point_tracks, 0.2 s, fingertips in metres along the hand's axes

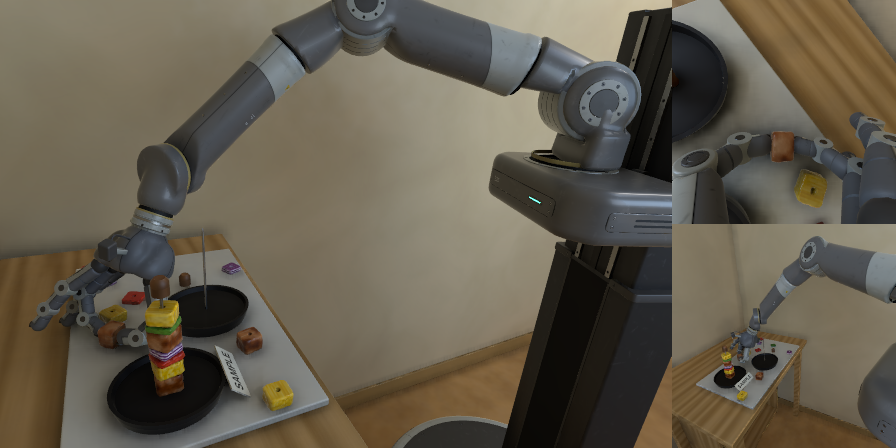R -352 175 655, -32 94 -10, -94 -30 13, 22, tips 0 -26 158, 30 94 176, 0 19 160, -30 94 176. Base. Camera 443, 7 -93 -35
0: (135.6, 262.0, 0.667)
1: (119.5, 340.4, 0.652)
2: (95.9, 331.2, 0.658)
3 thumb: (0.000, -0.026, 0.158)
4 index: (0.030, 0.094, 0.176)
5 middle: (0.000, 0.019, 0.160)
6 ring: (-0.030, 0.094, 0.176)
base: (0.000, 0.000, 0.000)

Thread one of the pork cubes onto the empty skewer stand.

0: (135.7, 262.1, 0.667)
1: (121.2, 341.0, 0.652)
2: (94.4, 330.7, 0.658)
3 thumb: (0.000, -0.029, 0.158)
5 middle: (0.000, 0.023, 0.160)
